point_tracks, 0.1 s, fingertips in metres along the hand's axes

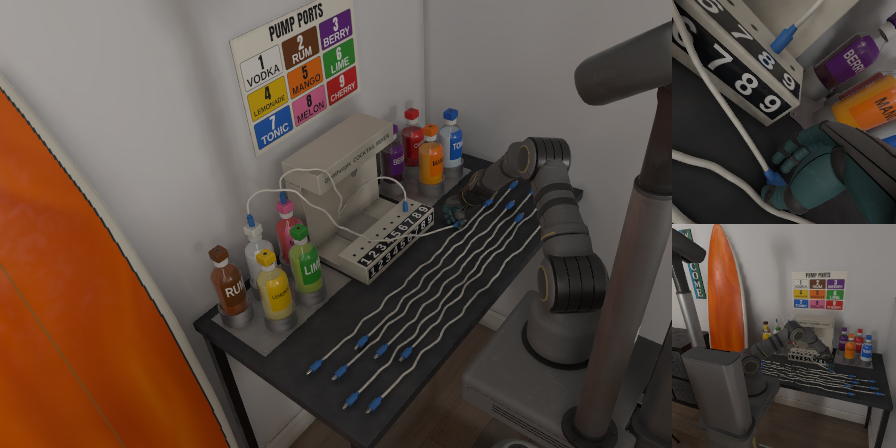R 343 -3 1661, 16 76 63, -52 -48 70, 24, tips 12 21 104, 20 58 106, 5 58 105. Base. Camera 1072, -11 -78 -62
0: (452.8, 188.7, 1.585)
1: (459.3, 225.5, 1.646)
2: (449.1, 218.2, 1.677)
3 thumb: (0.012, 0.021, 0.104)
4 index: (0.020, 0.058, 0.106)
5 middle: (0.005, 0.058, 0.105)
base: (0.000, 0.000, 0.000)

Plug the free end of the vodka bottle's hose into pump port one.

0: (452.8, 188.9, 1.586)
1: (459.1, 225.5, 1.647)
2: (449.2, 218.4, 1.677)
3 thumb: (0.012, 0.023, 0.104)
4 index: (0.020, 0.056, 0.105)
5 middle: (0.005, 0.057, 0.105)
